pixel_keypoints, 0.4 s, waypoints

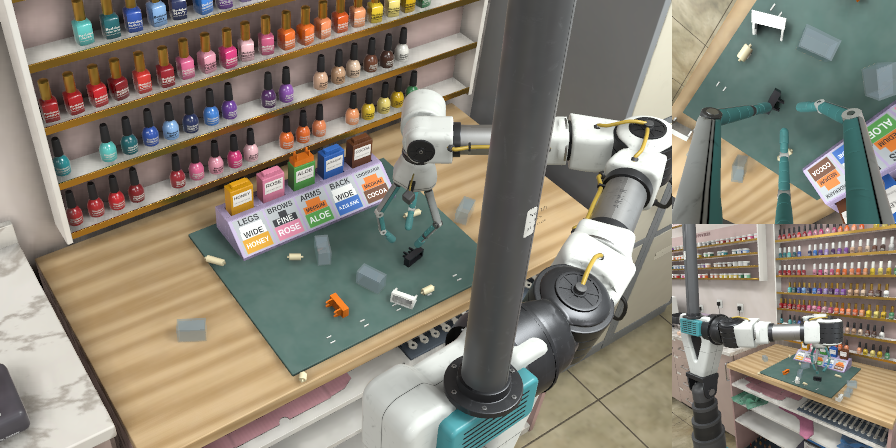R 141 22 1639, -5 73 68, -73 -49 48, 44, tips 0 -29 199, 25 14 199, -24 14 200. Base. Camera 1192, 4 -73 -68

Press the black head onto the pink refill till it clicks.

R574461509581540508555514509t500500500i500500500m500500499 B500500500
